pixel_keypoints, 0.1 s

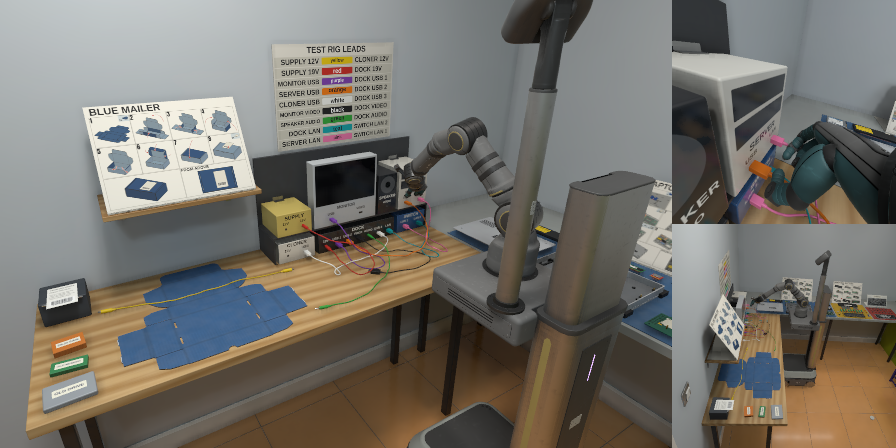R 297 -109 1707, -30 54 79, 85 -22 48, 8, tips 15 25 90, 15 54 90, 5 37 61. Base. Camera 753, -1 -92 -40

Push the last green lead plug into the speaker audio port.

R592430463572462459580459465t500499501i500502502m500500500
